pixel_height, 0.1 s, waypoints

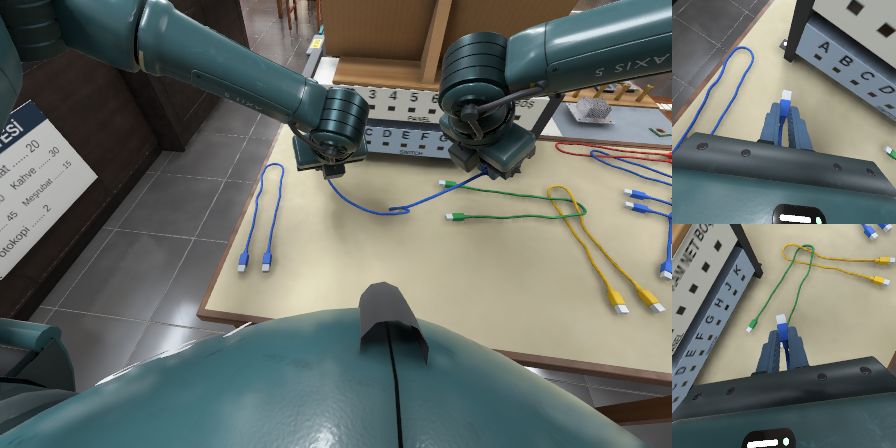R 243 305 351, 51 81 30, 51 -1 -86, 13. L -24 366 433, -14 80 58, 97 0 23, 13. Base. Head 8 52. Camera 465, 0 79 62, 100 0 0

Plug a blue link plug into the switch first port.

R473150172501463500487 L325152098501534500487 B500500500 E499498
